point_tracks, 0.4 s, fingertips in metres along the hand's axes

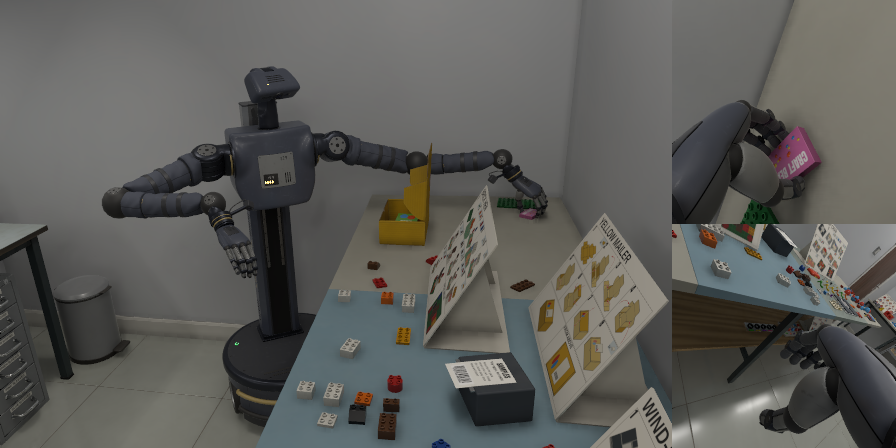R -254 131 1557, 19 97 16, 54 3 -84, 67, tips 15 6 125, 21 88 125, 4 88 125, -13 89 121, -28 90 109. L 711 -43 2011, 24 83 50, -69 -22 69, 45, tips 16 -16 124, 21 -77 125, 4 -76 125, -13 -71 122, -28 -73 109. Base. Camera 726, -5 -93 -36
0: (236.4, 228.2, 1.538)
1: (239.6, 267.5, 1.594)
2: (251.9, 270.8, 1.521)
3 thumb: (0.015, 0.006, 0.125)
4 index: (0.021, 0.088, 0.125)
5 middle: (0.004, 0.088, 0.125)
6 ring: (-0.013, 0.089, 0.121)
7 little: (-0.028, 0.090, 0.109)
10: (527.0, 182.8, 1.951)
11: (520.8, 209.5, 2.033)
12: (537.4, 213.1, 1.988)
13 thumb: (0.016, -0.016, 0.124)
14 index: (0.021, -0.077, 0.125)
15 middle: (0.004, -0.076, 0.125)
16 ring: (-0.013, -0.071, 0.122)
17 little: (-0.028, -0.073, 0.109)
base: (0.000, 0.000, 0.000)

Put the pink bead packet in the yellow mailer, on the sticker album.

0: (236.6, 228.2, 1.538)
1: (239.7, 267.5, 1.594)
2: (252.1, 270.7, 1.520)
3 thumb: (0.015, 0.005, 0.125)
10: (527.3, 180.7, 1.948)
11: (522.8, 207.8, 2.026)
12: (535.6, 210.6, 1.991)
13 thumb: (0.016, -0.030, 0.122)
14 index: (0.021, -0.067, 0.124)
15 middle: (0.004, -0.068, 0.124)
16 ring: (-0.013, -0.068, 0.122)
17 little: (-0.028, -0.070, 0.109)
